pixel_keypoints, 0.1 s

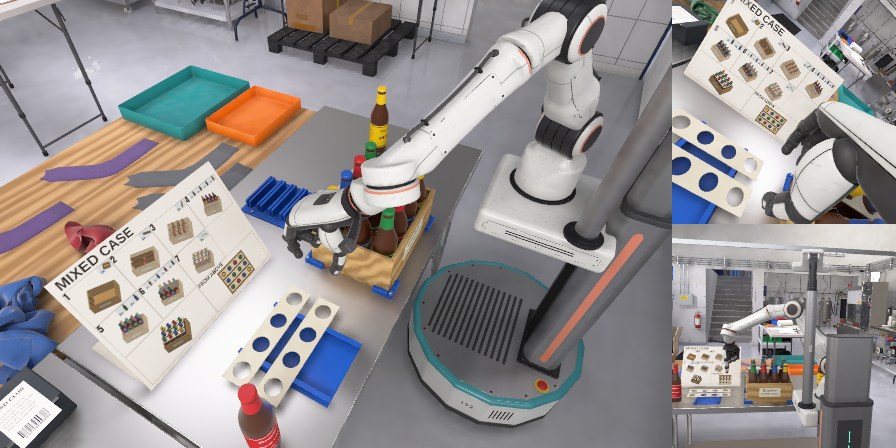R -42 74 864, -1 69 72, -87 -36 33, 43, tips 21 22 177, 21 111 178, 9 62 106, -15 57 94, -30 56 85. Base. Camera 859, 0 -70 -71

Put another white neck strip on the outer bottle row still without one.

R470532491486600490458579492t500500500i500500500m500500500r500500500l500500500 B500500500
